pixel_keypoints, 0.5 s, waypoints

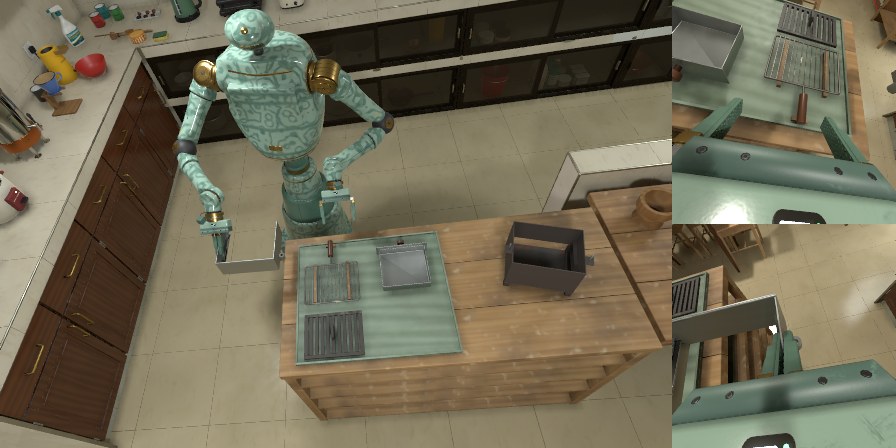R -452 106 1594, 11 99 10, -99 10 11, 3. L 12 -18 1644, 12 99 7, -99 11 9, 110. Base. Camera 1443, -14 -58 -80

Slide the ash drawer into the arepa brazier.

R379493499385539500382539499 L498447501486495500518489501 B494519498
